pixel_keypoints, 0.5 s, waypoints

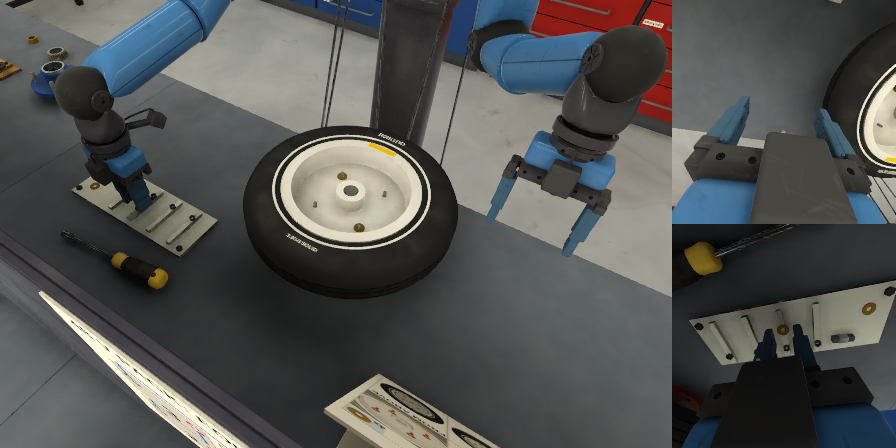R -367 -47 801, -2 63 77, -84 -43 33, 27. L 267 5 595, -16 78 61, -85 -42 32, 94. Base. Camera 638, 3 -63 -77

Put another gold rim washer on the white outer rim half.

R280396510312476509294461508 L736389500652477501737532499 B500500500
